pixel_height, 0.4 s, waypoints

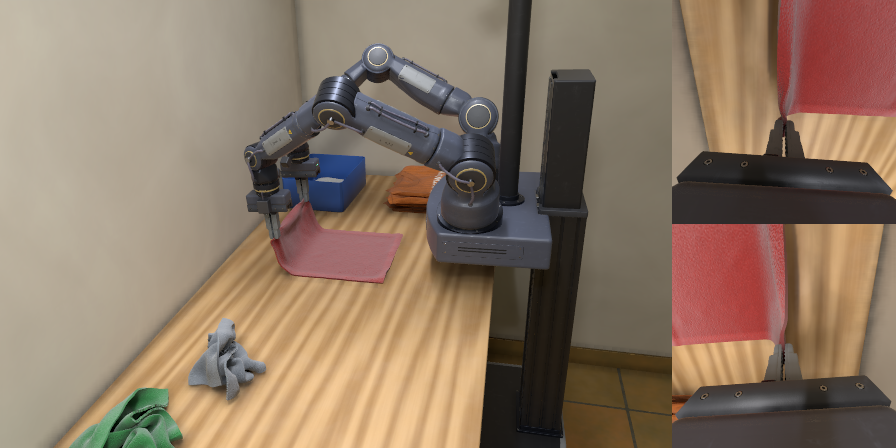R -134 690 1722, 6 100 -2, -96 6 28, 3. L -203 691 1471, 6 100 -2, 96 -6 -28, 4. Base. Camera 809, -2 41 91, 100 5 0

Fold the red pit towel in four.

R321186155501500500497 L293222154500500501496
